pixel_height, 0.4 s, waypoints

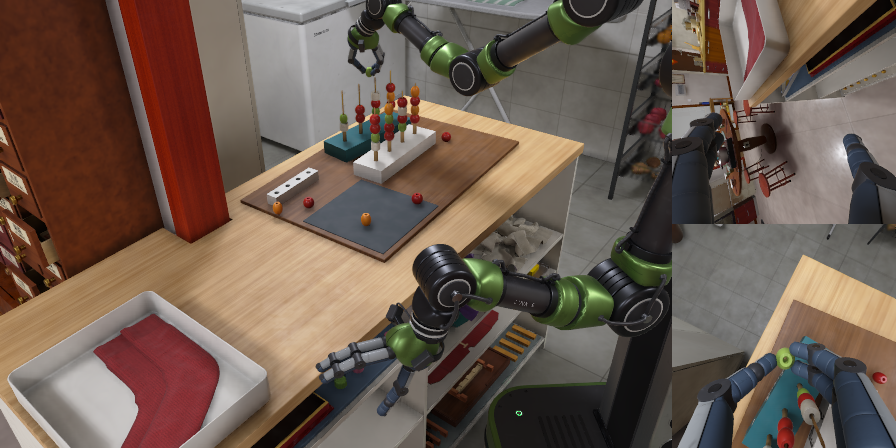R 57 662 1808, 11 93 36, 98 -5 -19, 13, tips 0 -16 145, 12 15 146, -12 14 147. L -13 759 659, -78 60 -20, 58 80 15, 126, tips 0 75 145, 12 -74 147, -12 -74 147. Base. Camera 861, -3 56 83, 100 6 0

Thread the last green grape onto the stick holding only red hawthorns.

R360064250500505500487t500506498i500495499m500494498 L356389102500500500500 B500500500
